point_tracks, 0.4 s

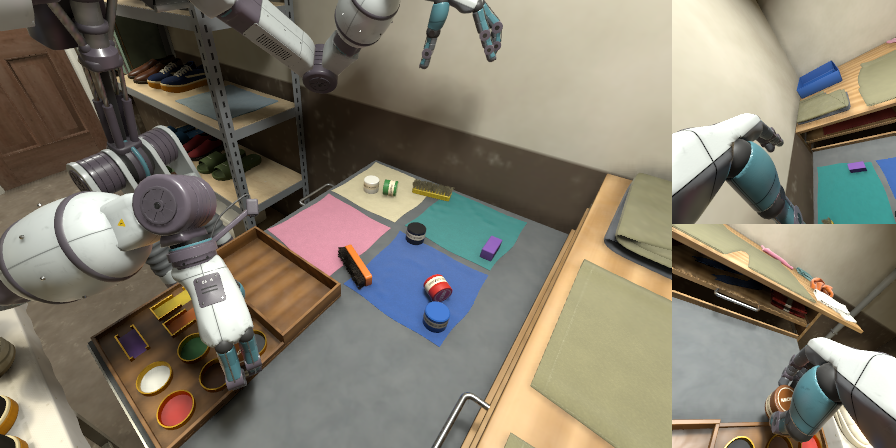R -148 202 519, 3 76 64, 41 58 -71, 41, tips 22 26 153, 30 86 155, 6 88 154. L 276 -381 740, 19 78 59, -94 -4 34, 119, tips 21 14 152, 30 -130 154, 6 -130 154. Base. Camera 606, -2 -77 -64
0: (223.7, 304.3, 0.441)
1: (238.5, 333.9, 0.540)
2: (246.3, 366.6, 0.497)
3: (0.022, 0.026, 0.153)
4: (0.030, 0.086, 0.155)
5: (0.006, 0.088, 0.154)
10: (458.1, -7.3, 0.669)
11: (424.6, 60.2, 0.764)
12: (489.7, 51.6, 0.716)
13: (0.021, 0.014, 0.152)
14: (0.030, -0.130, 0.154)
15: (0.006, -0.130, 0.154)
base: (0.000, 0.000, 0.000)

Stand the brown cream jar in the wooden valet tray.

0: (184.7, 304.0, 0.465)
1: (208.8, 335.3, 0.559)
2: (205.4, 360.8, 0.524)
3: (0.024, 0.043, 0.150)
4: (0.030, 0.076, 0.152)
5: (0.006, 0.082, 0.152)
10: (458.1, -7.7, 0.669)
11: (424.6, 60.0, 0.764)
12: (489.8, 51.3, 0.716)
